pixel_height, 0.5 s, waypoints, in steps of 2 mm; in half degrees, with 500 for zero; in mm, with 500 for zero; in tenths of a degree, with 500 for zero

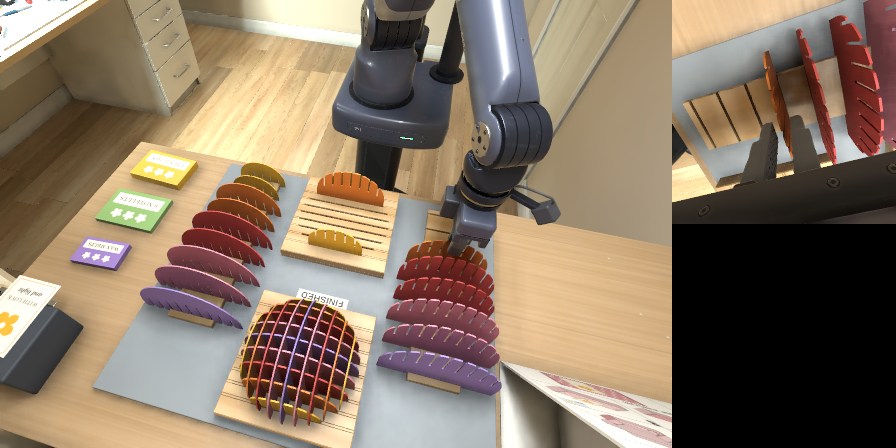R 209 492 336, 0 100 1, -25 1 -97, 16. Base. Camera 1441, 2 80 60, 100 -2 0

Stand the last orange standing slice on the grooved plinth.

R454243473500500500484 B500500500
